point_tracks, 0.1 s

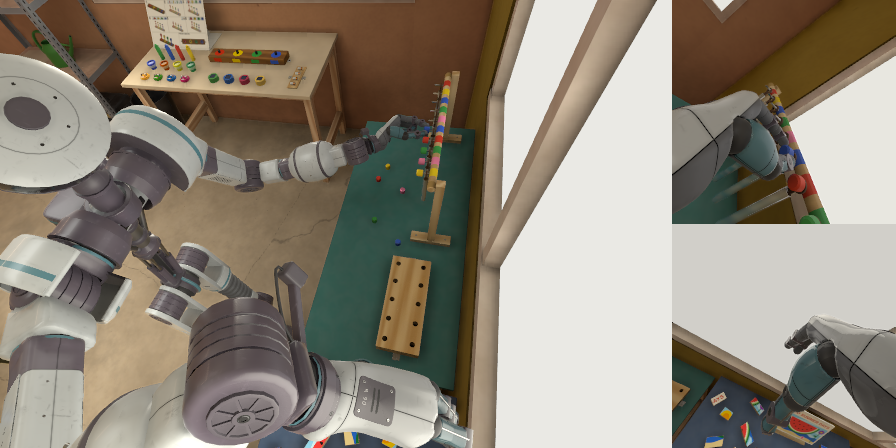R 70 231 450, 13 54 83, 96 15 -24, 119, tips 21 -14 152, 30 130 154, 6 130 155. L 309 -336 1275, 96 15 -22, -24 83 -50, 6, tips 23 -39 153, 24 -76 154, 9 -56 78. Base. Camera 1253, -13 -54 -83
0: (390.8, 393.7, 0.350)
1: (337.6, 392.6, 0.467)
2: (448.2, 422.9, 0.433)
3: (0.021, -0.014, 0.152)
4: (0.030, 0.130, 0.154)
5: (0.006, 0.130, 0.155)
10: (388.3, 125.7, 1.302)
11: (421.5, 131.2, 1.269)
12: (422.4, 126.0, 1.282)
13: (0.023, -0.039, 0.153)
14: (0.024, -0.076, 0.154)
15: (0.009, -0.056, 0.078)
base: (0.000, 0.000, 0.000)

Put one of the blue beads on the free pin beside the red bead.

0: (390.8, 394.0, 0.350)
1: (337.6, 392.7, 0.467)
2: (448.2, 423.0, 0.433)
10: (389.1, 125.8, 1.301)
11: (422.4, 130.7, 1.269)
12: (423.1, 126.8, 1.279)
13: (0.024, -0.048, 0.151)
14: (0.025, -0.068, 0.152)
